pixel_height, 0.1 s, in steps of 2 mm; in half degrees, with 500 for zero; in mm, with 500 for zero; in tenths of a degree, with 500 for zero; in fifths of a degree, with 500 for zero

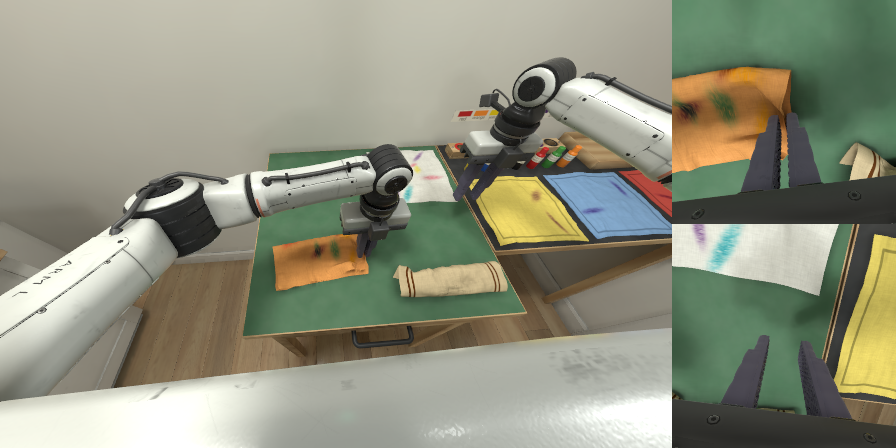R 333 420 395, 0 100 1, 100 0 8, 34. L 69 493 270, -4 100 0, 99 4 15, 8. Base. Head -6 54. Camera 1322, 0 81 58, 100 0 0

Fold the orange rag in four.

R466193451500500500500 L361250415500500498532 B500500500 E499500
